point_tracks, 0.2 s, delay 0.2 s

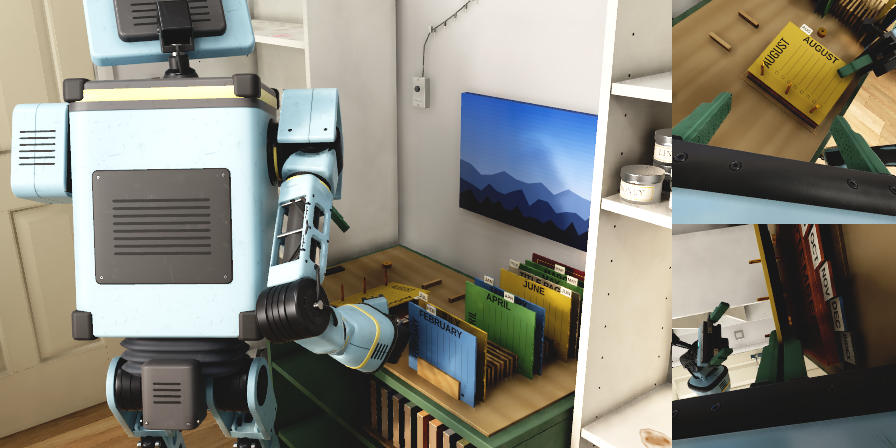R 74 194 1658, -15 -17 97, 15 97 19, 3. L -9 26 1796, 65 75 -9, -48 31 -82, 110. Base. Camera 817, -4 -94 -34
0: (379.1, 326.0, 1.541)
1: (367.3, 304.7, 1.656)
2: (368.7, 314.6, 1.661)
10: (299.3, 196.6, 1.807)
11: (318.1, 242.5, 1.743)
12: (343.9, 225.1, 1.850)
base: (0.000, 0.000, 0.000)

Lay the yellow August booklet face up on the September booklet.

0: (379.2, 326.4, 1.542)
1: (366.6, 302.8, 1.656)
2: (369.2, 319.0, 1.663)
10: (299.3, 196.5, 1.807)
11: (318.1, 242.5, 1.743)
12: (343.9, 225.1, 1.849)
